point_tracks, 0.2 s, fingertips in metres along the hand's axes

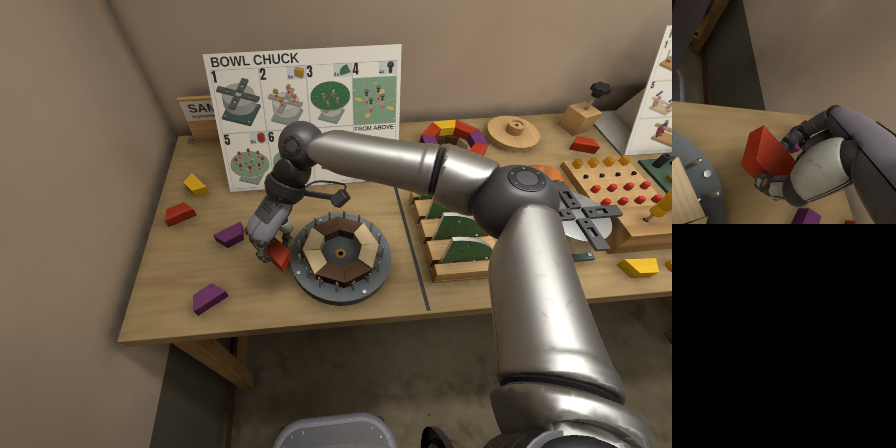R -108 49 572, 1 58 81, -69 59 -41, 16, tips 12 19 104, 12 58 105, 6 37 54, -8 35 48. Base. Head -6 54. Camera 1447, 0 -58 -81
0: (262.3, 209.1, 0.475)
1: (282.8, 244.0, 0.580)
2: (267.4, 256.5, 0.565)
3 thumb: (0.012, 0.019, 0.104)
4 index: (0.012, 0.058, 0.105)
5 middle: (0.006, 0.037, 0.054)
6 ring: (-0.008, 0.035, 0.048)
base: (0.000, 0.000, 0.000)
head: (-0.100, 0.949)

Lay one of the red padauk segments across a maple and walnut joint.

0: (275.3, 196.3, 0.483)
1: (291.2, 237.1, 0.583)
2: (280.3, 241.1, 0.578)
3 thumb: (0.014, 0.037, 0.099)
4 index: (0.015, 0.040, 0.100)
5 middle: (0.006, 0.038, 0.052)
head: (-0.098, 0.949)
